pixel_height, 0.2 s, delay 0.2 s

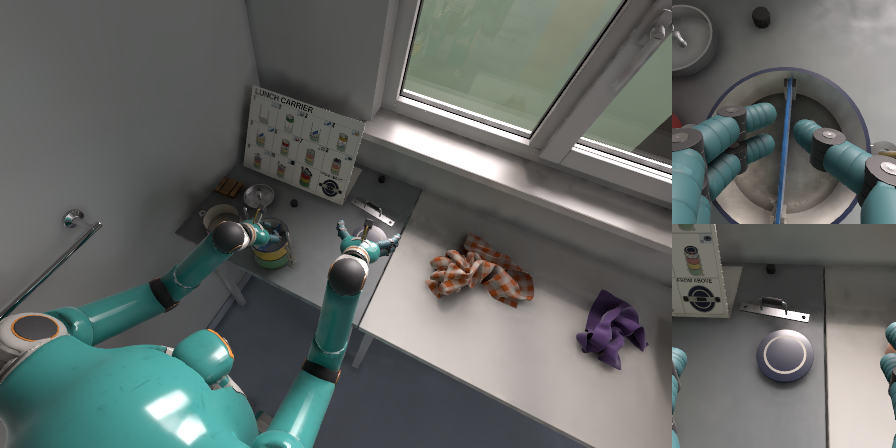R 108 736 439, 28 58 77, 94 -1 -34, 126, tips 0 -75 145, 12 74 146, -12 74 147. L -167 863 514, 24 80 55, 87 8 -48, 11, tips 0 15 146, 12 -13 146, -12 -14 146. Base. Camera 997, 3 85 53, 100 -4 0

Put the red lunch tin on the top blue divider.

R367232261t500500500i500500500m500500500 L268230141500499499504t500504500i500495500m500496500 B500500500
